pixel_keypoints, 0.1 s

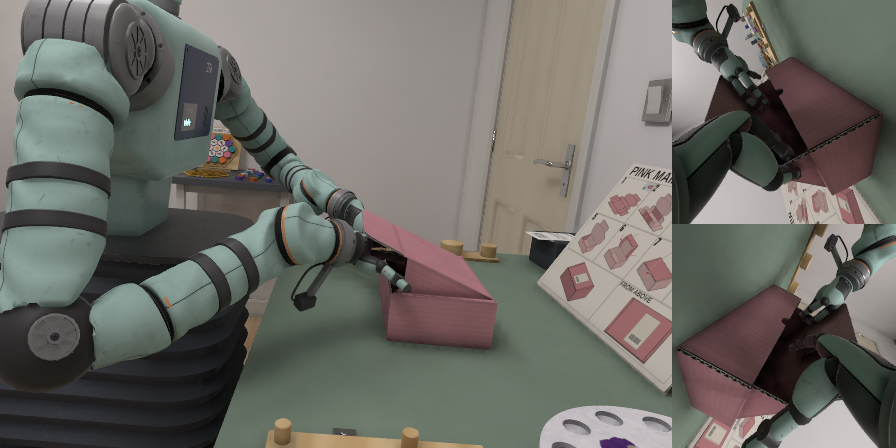R 104 70 743, 91 41 5, 7 -29 96, 81, tips 13 -24 96, 18 100 98, 3 101 99. L 116 33 917, 91 41 6, 0 -13 99, 0, tips 10 -24 104, 17 -33 102, 3 -36 102. Base. Camera 1117, 8 -97 -21

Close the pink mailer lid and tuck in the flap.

R477513504551582503550545502t500502502i500500500m500500500 L502486500561525500563527500t502477491i498513492m501501499 B500500500
